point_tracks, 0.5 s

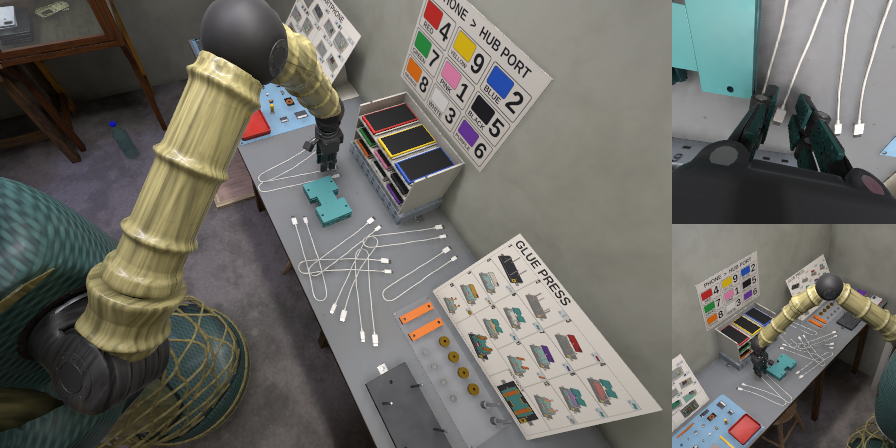R -34 -209 1131, -6 46 88, -36 -84 42, 25. Base. Camera 943, 10 -48 -87
0: (326.2, 136.5, 1.025)
1: (327.3, 166.2, 1.122)
2: (322.7, 156.0, 1.141)
base: (0.000, 0.000, 0.000)

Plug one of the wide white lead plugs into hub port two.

0: (326.6, 136.8, 1.025)
1: (327.6, 166.5, 1.122)
2: (323.0, 156.3, 1.141)
base: (0.000, 0.000, -0.001)
